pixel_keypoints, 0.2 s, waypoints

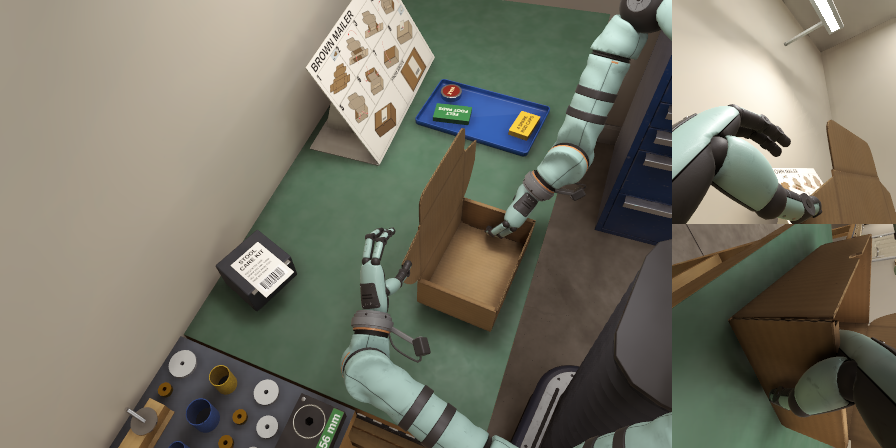R 343 1 1153, -30 24 92, -56 74 -38, 4, tips 11 39 103, 18 55 104, 4 56 104. L 101 43 893, 53 -57 63, 50 81 32, 53, tips 13 -6 105, 18 -73 105, 4 -72 105. Base. Camera 996, -13 -58 -81

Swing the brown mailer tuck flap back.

R694479505659496504656504506t505525485i499486495m500491497 L537583518579541520558487515t500500500i500499500m500500500 B500500500
